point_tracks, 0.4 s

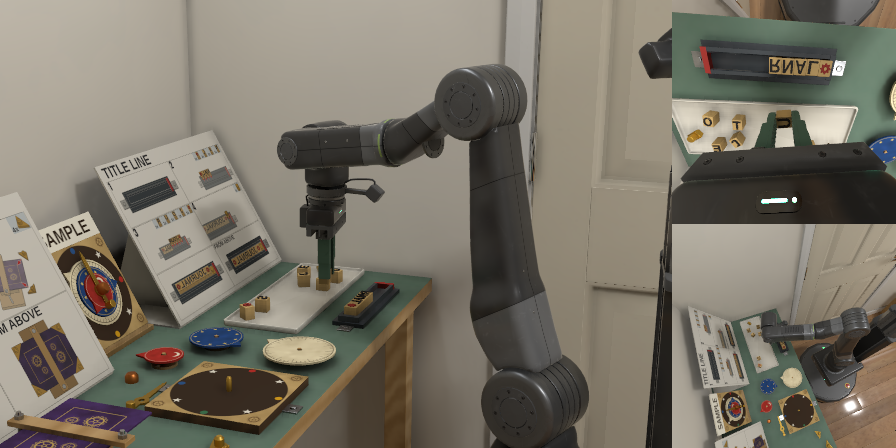R -17 80 1750, -1 97 25, -21 24 -95, 21. Base. Camera 584, 0 -97 -25
0: (325.7, 202.0, 1.721)
1: (328.0, 265.4, 1.769)
2: (322.9, 272.0, 1.731)
base: (0.000, 0.000, 0.000)

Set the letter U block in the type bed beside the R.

0: (344.7, 201.3, 1.725)
1: (342.3, 266.1, 1.764)
2: (346.8, 269.2, 1.746)
